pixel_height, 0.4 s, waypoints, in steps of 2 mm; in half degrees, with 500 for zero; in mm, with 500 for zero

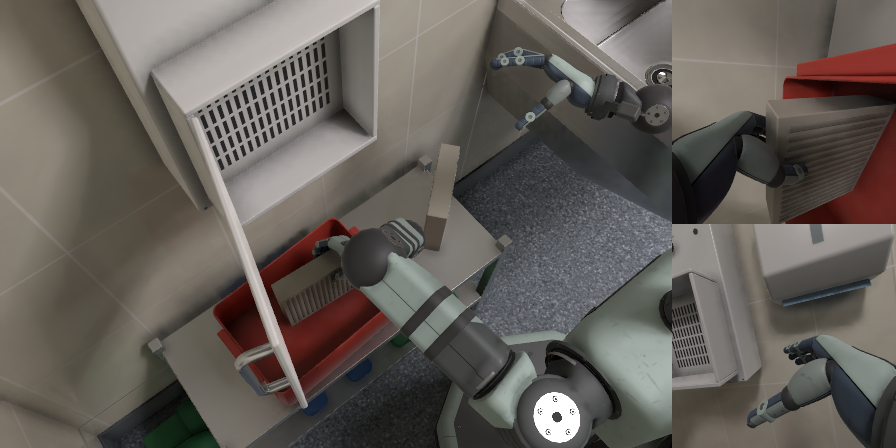R 222 736 586, -93 31 -21, -32 -37 87, 81, tips 13 -10 103, 18 89 104, 3 90 105, -11 90 102. L -68 1192 509, -52 83 -21, 43 3 -90, 42, tips 13 -14 104, 17 -72 106, 4 -66 106, -10 -66 102. Camera 1768, -4 89 45, 100 5 0

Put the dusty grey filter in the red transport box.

R509092516500500500500 L329268283501500501485t499487497i500501501m500508498r500501500
